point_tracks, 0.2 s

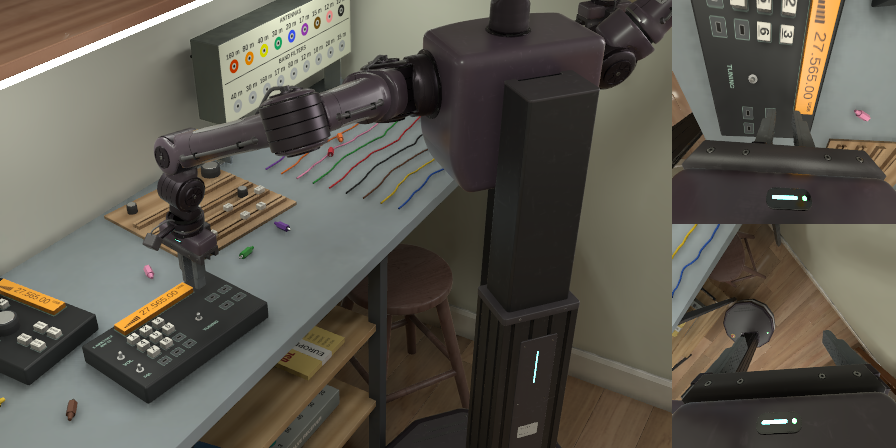R 604 -393 1929, 3 85 53, 95 -19 25, 110. L -276 105 1623, 1 81 59, -78 -37 51, 23. Base. Camera 1038, -3 -85 -53
0: (604.5, 1.1, 1.865)
1: (572.2, 56.4, 1.913)
2: (621.4, 48.8, 1.945)
10: (185.9, 227.6, 1.552)
11: (185.3, 272.9, 1.634)
12: (200.6, 281.8, 1.612)
base: (0.000, 0.000, 0.000)

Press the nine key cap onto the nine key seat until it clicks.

0: (604.4, 1.2, 1.866)
1: (572.0, 56.4, 1.913)
2: (621.2, 48.9, 1.946)
10: (198.6, 209.2, 1.603)
11: (197.6, 253.2, 1.686)
12: (212.5, 261.8, 1.665)
